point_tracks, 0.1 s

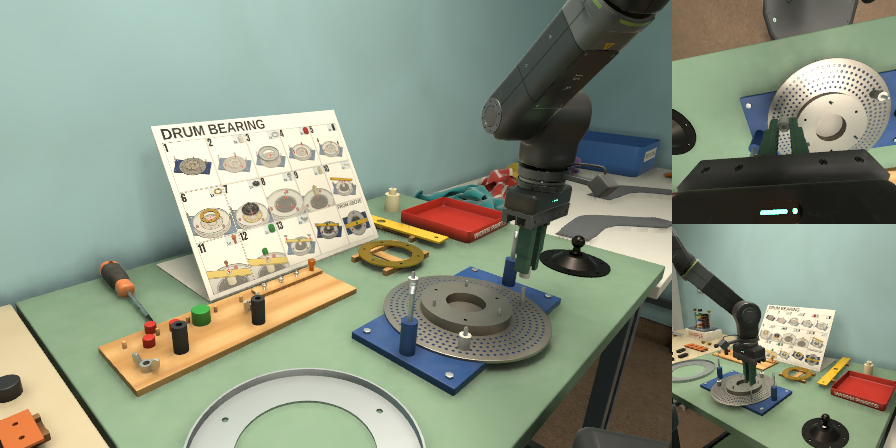R 294 60 732, -3 94 34, -77 20 -61, 15. Base. Camera 1239, 2 -94 -34
0: (539.4, 186.7, 0.692)
1: (531.7, 259.3, 0.743)
2: (520.0, 264.8, 0.721)
base: (0.000, 0.000, 0.000)

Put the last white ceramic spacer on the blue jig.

0: (540.0, 192.7, 0.696)
1: (530.2, 265.4, 0.743)
2: (523.4, 268.8, 0.731)
